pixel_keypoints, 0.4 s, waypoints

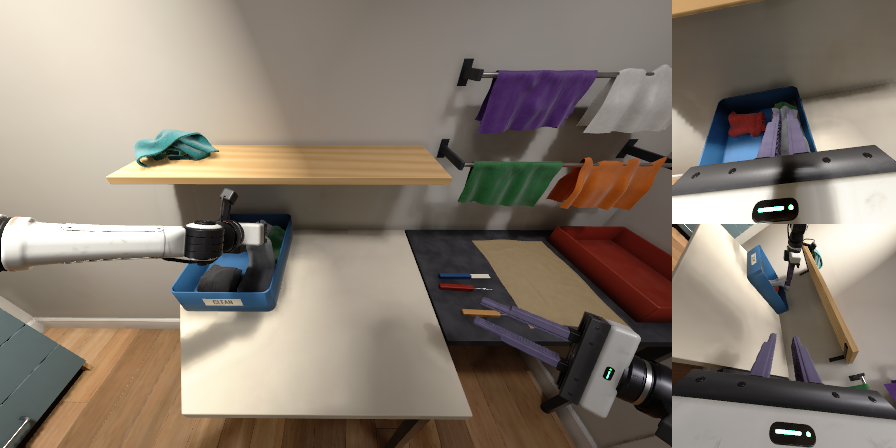R 283 169 425, -72 -26 64, 25 -96 -11, 29. L -223 9 656, 5 -8 100, 100 3 -4, 11. Base. Head 0 38. Camera 576, 0 -79 -61

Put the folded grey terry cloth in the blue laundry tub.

R735690500 L414520639434513615427513615
